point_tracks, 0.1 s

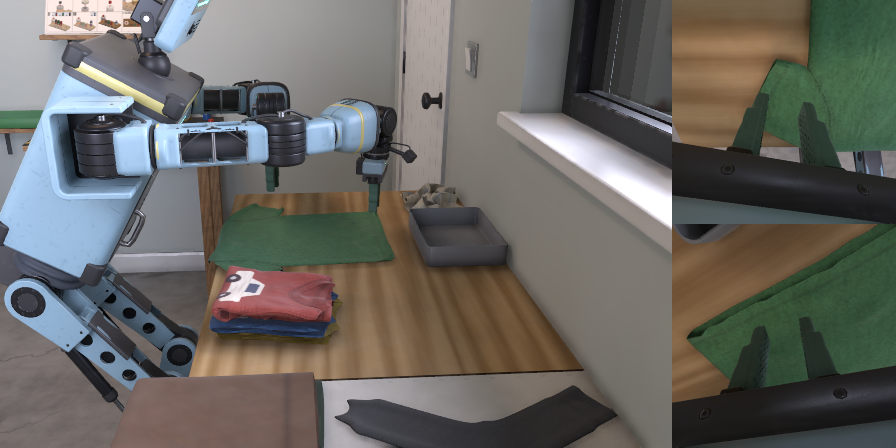R 93 -48 1590, -2 93 36, -19 35 -92, 30. L -167 -104 1724, -1 93 37, -19 36 -91, 30. Base. Camera 602, 0 -93 -36
0: (375.0, 155.9, 1.546)
1: (374.4, 200.2, 1.613)
2: (371.6, 206.9, 1.567)
10: (270.5, 139.4, 1.680)
11: (269.1, 186.6, 1.701)
12: (274.3, 180.8, 1.747)
base: (0.000, 0.000, 0.000)

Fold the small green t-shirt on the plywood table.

0: (381.7, 154.7, 1.556)
1: (381.4, 198.9, 1.622)
2: (378.7, 205.5, 1.577)
10: (272.2, 138.9, 1.684)
11: (271.1, 186.0, 1.706)
12: (276.3, 180.2, 1.751)
